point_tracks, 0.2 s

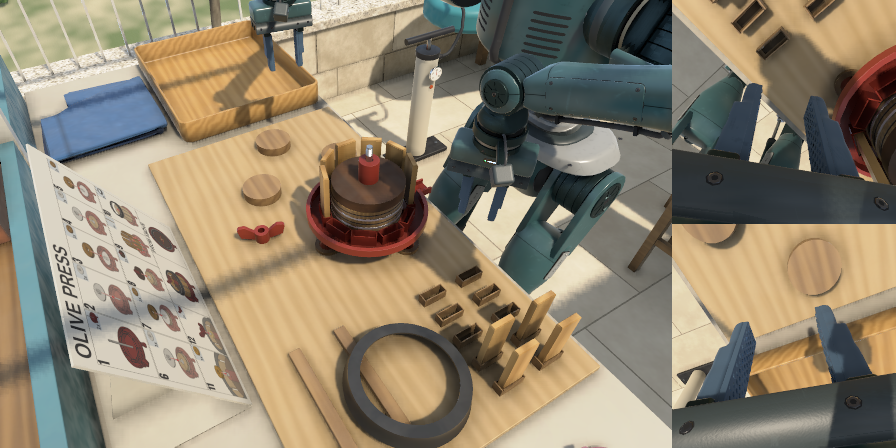R -104 -333 988, 1 70 71, -94 26 -24, 47. L 218 -25 739, 1 70 72, -92 -28 28, 34. Base. Camera 694, -1 -70 -71
0: (278.7, -0.1, 0.903)
1: (300.0, 57.6, 0.996)
2: (268.4, 63.4, 0.980)
10: (495.2, 142.5, 0.653)
11: (460.0, 202.0, 0.747)
12: (495.2, 211.4, 0.731)
base: (0.000, 0.000, 0.000)

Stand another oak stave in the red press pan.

0: (278.9, 0.1, 0.903)
1: (300.1, 57.6, 0.996)
2: (268.5, 63.4, 0.980)
10: (524.3, 169.7, 0.628)
11: (485.8, 225.3, 0.725)
12: (520.2, 241.1, 0.701)
